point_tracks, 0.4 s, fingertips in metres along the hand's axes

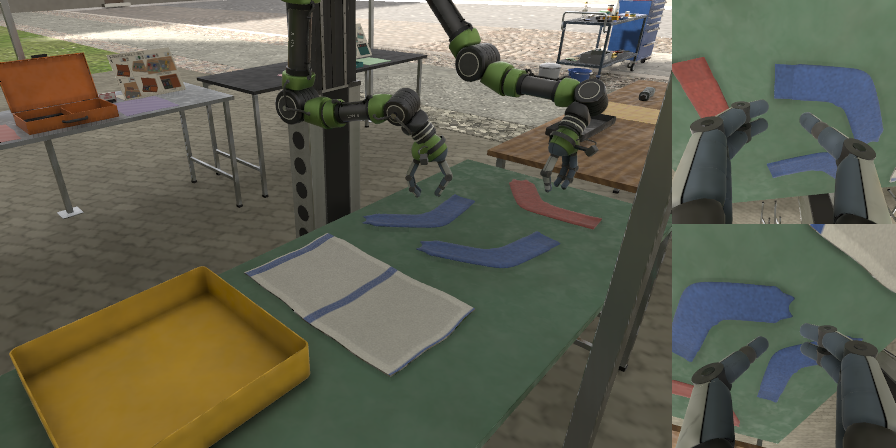R 246 -90 1287, 6 89 46, -97 -7 25, 35, tips 0 -26 145, 12 26 147, -12 26 147. L 593 -108 1301, -1 89 45, -85 23 -47, 34, tips 0 26 146, 12 -25 146, -12 -25 146. Base. Camera 705, -3 -88 -47
0: (428.4, 146.4, 1.232)
1: (437.3, 189.9, 1.281)
2: (416.6, 188.9, 1.294)
3 thumb: (0.000, -0.026, 0.145)
4 index: (0.012, 0.026, 0.147)
5 middle: (-0.012, 0.026, 0.147)
10: (564.0, 140.3, 1.247)
11: (547.7, 185.2, 1.289)
12: (560.5, 181.3, 1.314)
13 thumb: (0.000, 0.026, 0.146)
14 index: (0.012, -0.025, 0.146)
15 middle: (-0.012, -0.025, 0.146)
base: (0.000, 0.000, 0.000)

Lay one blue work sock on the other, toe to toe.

0: (427.2, 161.7, 1.252)
1: (436.1, 204.0, 1.300)
2: (415.6, 202.9, 1.314)
10: (560.8, 155.4, 1.267)
11: (544.9, 199.3, 1.308)
12: (557.6, 195.1, 1.334)
13 thumb: (0.000, 0.027, 0.146)
14 index: (0.012, -0.026, 0.147)
15 middle: (-0.012, -0.026, 0.147)
